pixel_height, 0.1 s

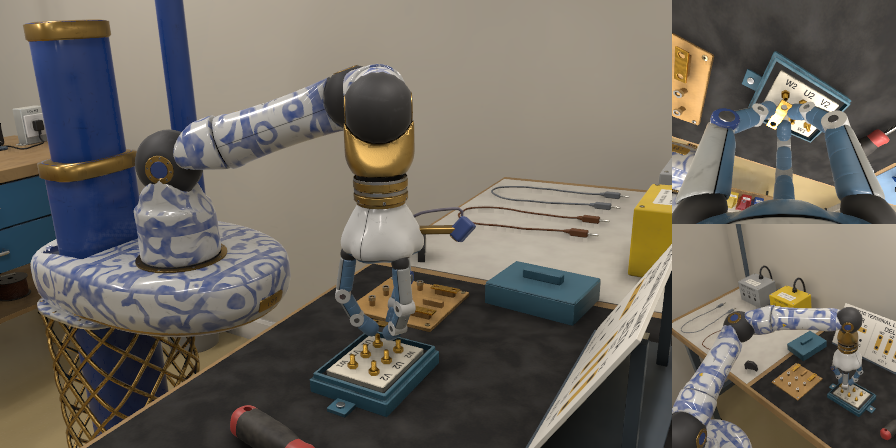R 40 343 675, 0 100 0, -56 0 -83, 15, tips 0 -19 147, 11 6 145, -13 7 146. Base. Camera 402, -2 31 95, 100 5 0

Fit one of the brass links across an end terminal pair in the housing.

R385326055500501500485t500505498i499496498m500497500 B500500500
